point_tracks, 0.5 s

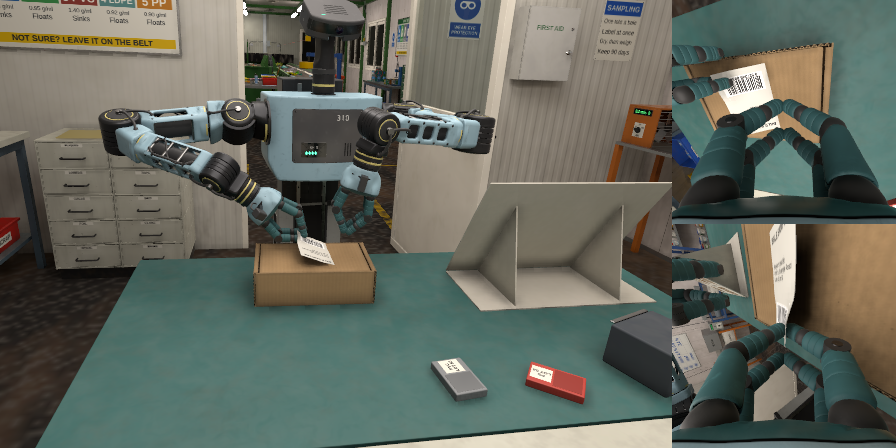R -81 18 1068, 76 57 31, -64 74 19, 0, tips 19 -5 131, 19 7 131, -19 6 130, -19 -6 130. L 24 2 1014, -28 91 32, 96 27 10, 0, tips 19 5 131, 19 -8 131, -19 -6 131, -19 6 132. Base. Camera 1347, 4 -94 -34
0: (256.9, 199.7, 1.031)
1: (302.4, 227.4, 1.066)
2: (296.9, 233.9, 1.070)
3: (0.019, -0.005, 0.131)
4: (0.019, 0.007, 0.131)
5: (-0.019, 0.006, 0.130)
6: (-0.019, -0.006, 0.130)
10: (362.6, 172.0, 0.976)
11: (350.3, 225.4, 1.015)
12: (341.5, 222.9, 1.013)
13: (0.019, 0.005, 0.131)
14: (0.019, -0.008, 0.131)
15: (-0.019, -0.006, 0.131)
16: (-0.019, 0.006, 0.132)
base: (0.000, 0.000, 0.000)

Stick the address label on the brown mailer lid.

0: (256.9, 200.9, 1.030)
1: (302.3, 228.7, 1.065)
2: (296.8, 235.2, 1.069)
3: (0.019, 0.002, 0.128)
4: (0.019, -0.004, 0.125)
5: (-0.019, -0.003, 0.125)
6: (-0.019, 0.004, 0.125)
10: (332.3, 192.4, 0.970)
11: (322.9, 245.8, 1.008)
12: (313.9, 244.0, 1.004)
13: (0.019, 0.002, 0.130)
14: (0.019, -0.003, 0.129)
15: (-0.019, -0.001, 0.128)
16: (-0.019, 0.001, 0.128)
